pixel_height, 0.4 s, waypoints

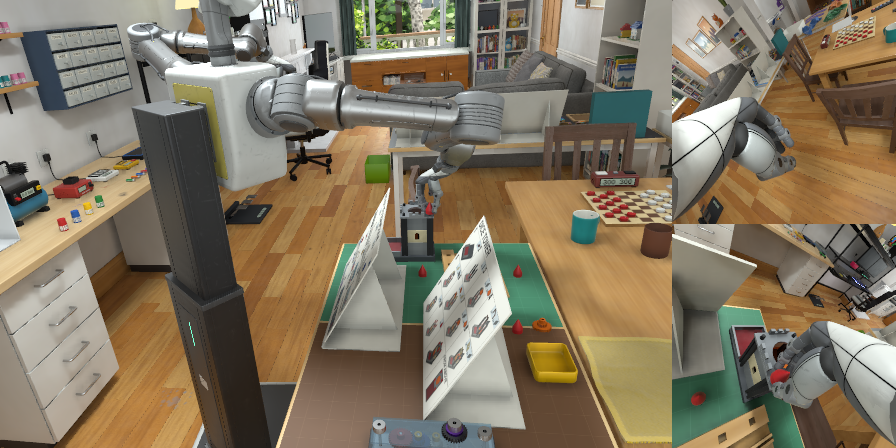R 239 590 1398, 3 100 -5, -60 6 80, 16, tips 16 33 134, 26 66 136, 7 65 135, -11 47 60. L -201 280 1840, 0 100 0, -82 0 -57, 12, tips 16 -37 134, 26 -65 136, 7 -65 135, -11 -44 71. Base. Camera 769, -3 40 91, 100 8 0

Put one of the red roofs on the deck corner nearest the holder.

R429208174500500500485t501520494i498490497m500493497r500499500 L287093489500500500501t500500500m500500500r500500500 B500500500
